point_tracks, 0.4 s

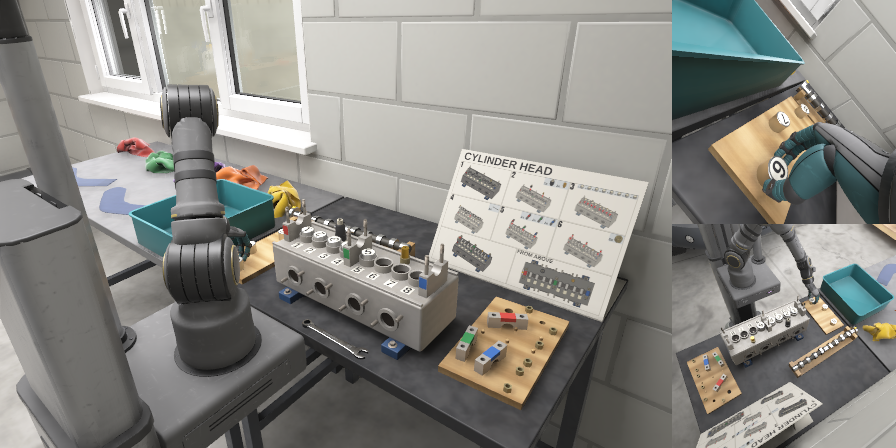R -255 91 1231, 5 90 44, 59 -38 71, 27, tips 13 19 104, 20 58 105, 6 58 105. Base. Camera 1433, -5 -90 -44
0: (228.8, 216.4, 1.178)
1: (229.0, 262.5, 1.214)
2: (242.4, 254.6, 1.247)
3: (0.013, 0.019, 0.104)
4: (0.020, 0.058, 0.105)
5: (0.006, 0.058, 0.105)
base: (0.000, 0.000, 0.000)

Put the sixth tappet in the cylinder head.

0: (227.8, 210.0, 1.171)
1: (230.4, 255.2, 1.212)
2: (239.3, 250.1, 1.234)
3: (0.015, 0.035, 0.100)
4: (0.019, 0.050, 0.103)
5: (0.005, 0.049, 0.102)
